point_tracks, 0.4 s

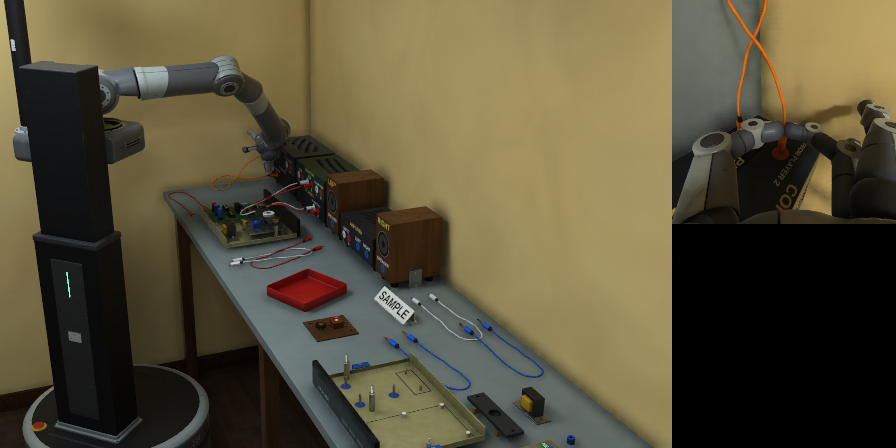R -275 -258 3277, -24 23 94, -24 -96 17, 0, tips 0 -13 158, 30 103 172, 0 10 160, -30 102 173. Base. Camera 1860, 0 -93 -36
0: (267.7, 145.2, 3.163)
1: (263.1, 157.6, 3.275)
2: (262.0, 152.6, 3.279)
3: (0.000, -0.013, 0.158)
4: (0.030, 0.103, 0.172)
5: (0.000, 0.010, 0.160)
6: (-0.030, 0.102, 0.173)
base: (0.000, 0.000, 0.000)

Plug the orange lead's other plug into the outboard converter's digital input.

0: (269.4, 144.6, 3.162)
1: (265.7, 156.8, 3.275)
2: (264.5, 151.8, 3.278)
3: (0.000, -0.009, 0.156)
5: (0.000, 0.004, 0.158)
6: (-0.030, 0.104, 0.172)
